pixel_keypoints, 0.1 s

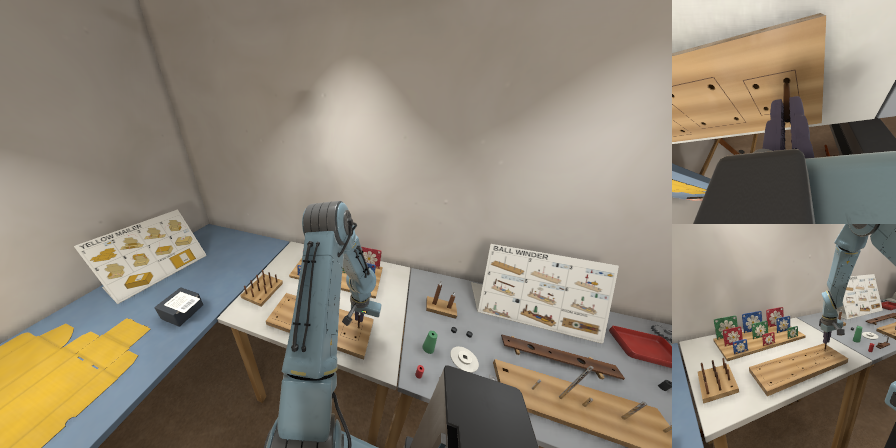R 86 357 855, 0 87 50, 94 17 -29, 6. Base. Camera 817, 0 -87 -50

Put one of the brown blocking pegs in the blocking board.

R523606504519638502523640505 B500500500
